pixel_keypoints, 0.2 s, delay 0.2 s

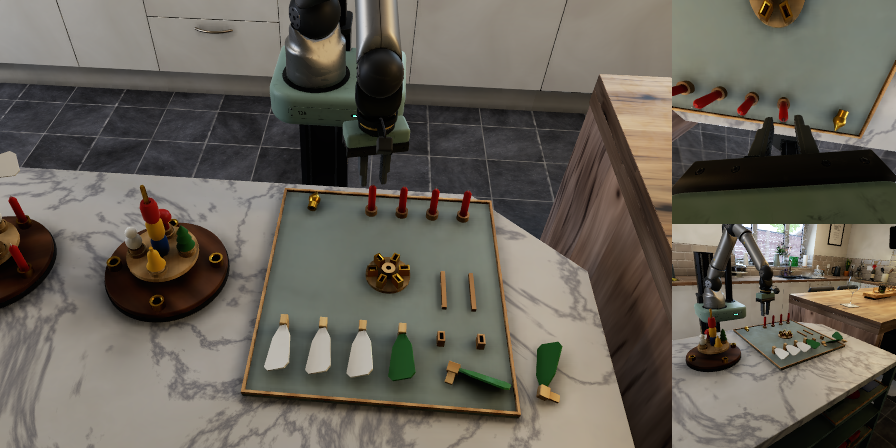R 70 -87 1112, 0 70 72, -98 12 -12, 27. Base. Camera 1699, 0 -70 -72

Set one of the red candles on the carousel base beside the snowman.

R538373520547445519524449519 B500500500
